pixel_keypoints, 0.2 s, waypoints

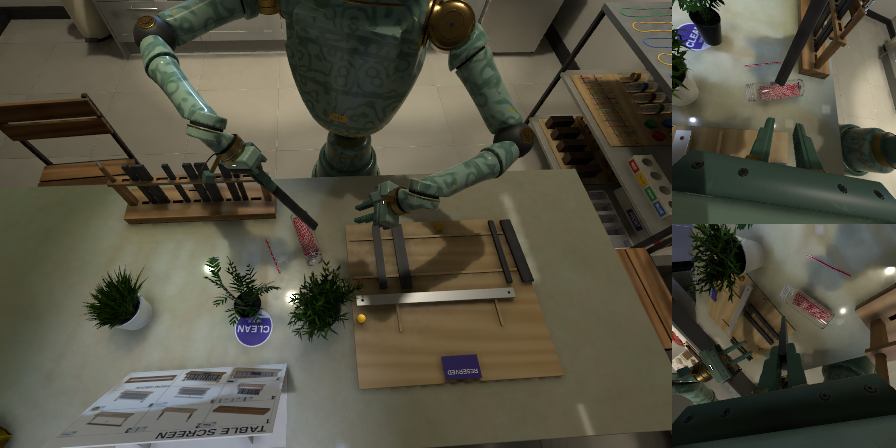R -171 -99 875, 53 55 65, -72 -11 69, 9. L 66 -28 928, -65 20 73, 10 -94 34, 27. Base. Camera 1013, 2 -48 -88

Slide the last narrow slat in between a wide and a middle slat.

R374382477409434491405431484 L578470511544477513547501519 B500500500
